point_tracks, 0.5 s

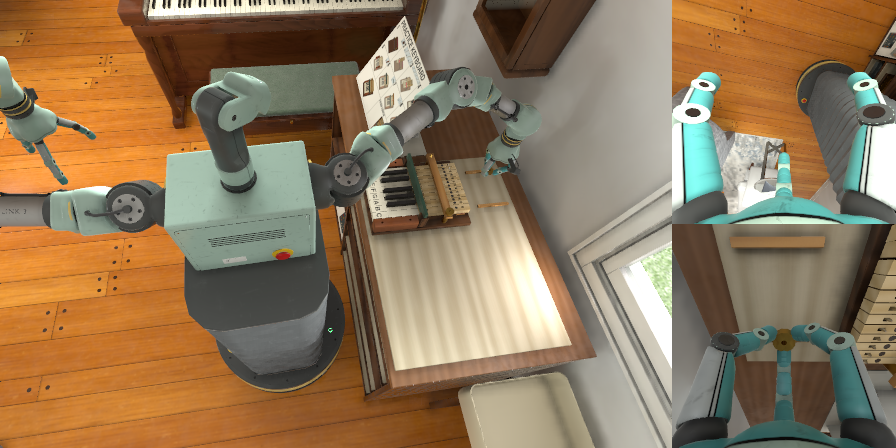R 517 -181 1263, -4 47 88, -93 -35 14, 20, tips 0 -18 146, 16 9 145, -16 9 145. L -688 -176 942, -5 47 88, 64 -66 39, 142, tips 0 82 147, 71 -41 147, -71 -41 147. Base. Camera 1082, 5 -47 -88
0: (504.7, 145.7, 1.157)
1: (494.7, 171.0, 1.260)
2: (483.0, 167.1, 1.266)
3: (0.000, -0.018, 0.146)
4: (0.016, 0.009, 0.145)
5: (-0.016, 0.009, 0.145)
10: (28.4, 118.6, 0.837)
11: (89.3, 134.5, 0.974)
12: (29.5, 172.6, 0.910)
13: (0.000, 0.082, 0.147)
14: (0.071, -0.041, 0.147)
15: (-0.071, -0.041, 0.147)
base: (0.000, 0.000, 0.000)

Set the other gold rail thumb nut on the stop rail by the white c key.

0: (513.9, 131.9, 1.103)
1: (500.4, 158.8, 1.207)
2: (492.7, 156.2, 1.210)
3: (0.000, -0.002, 0.138)
4: (-0.004, -0.001, 0.134)
5: (0.004, -0.003, 0.134)
10: (28.2, 118.7, 0.837)
11: (89.2, 134.5, 0.974)
12: (29.3, 172.7, 0.911)
